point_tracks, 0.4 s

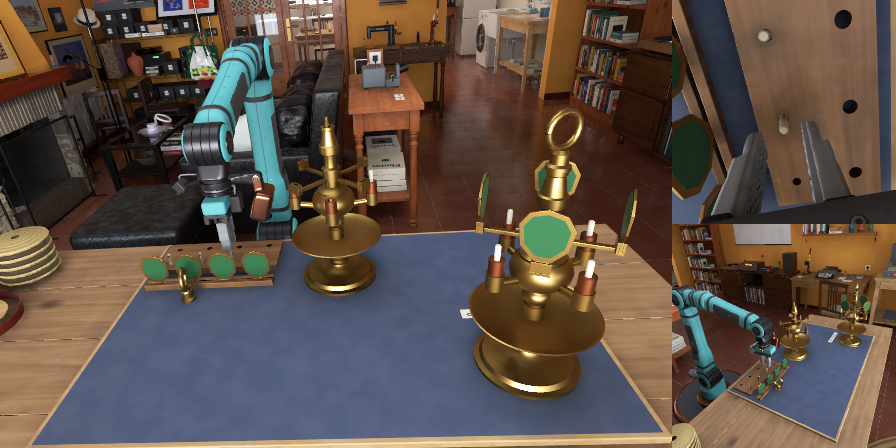R -236 39 977, 7 88 47, -1 -48 88, 28. Base. Camera 1405, -8 -88 -47
0: (217.3, 191.0, 0.920)
1: (225.7, 246.2, 0.956)
2: (230.2, 235.2, 0.998)
base: (0.000, 0.000, 0.000)

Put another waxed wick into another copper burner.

0: (219.5, 201.6, 0.931)
1: (227.9, 255.8, 0.967)
2: (232.0, 244.4, 1.009)
